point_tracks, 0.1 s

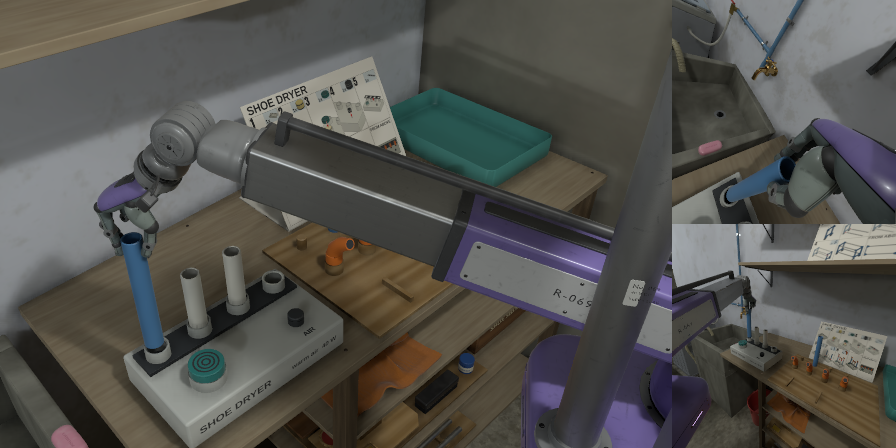R -305 34 973, 1 80 60, -96 -17 23, 24, tips 15 24 122, 23 63 123, 6 64 123, -8 28 65, -17 31 56. Base. Camera 918, 0 -80 -60
0: (113.4, 177.9, 0.901)
1: (143.4, 248.2, 0.968)
2: (117.2, 243.0, 0.978)
3: (0.015, 0.024, 0.122)
4: (0.023, 0.063, 0.123)
5: (0.006, 0.064, 0.123)
6: (-0.008, 0.028, 0.065)
7: (-0.017, 0.031, 0.056)
base: (0.000, 0.000, 0.000)

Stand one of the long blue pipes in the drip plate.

0: (113.5, 181.4, 0.903)
1: (139.6, 250.3, 0.972)
2: (122.3, 247.0, 0.979)
3: (0.018, 0.049, 0.114)
4: (0.022, 0.051, 0.120)
5: (0.005, 0.054, 0.119)
6: (-0.008, 0.028, 0.064)
7: (-0.017, 0.031, 0.057)
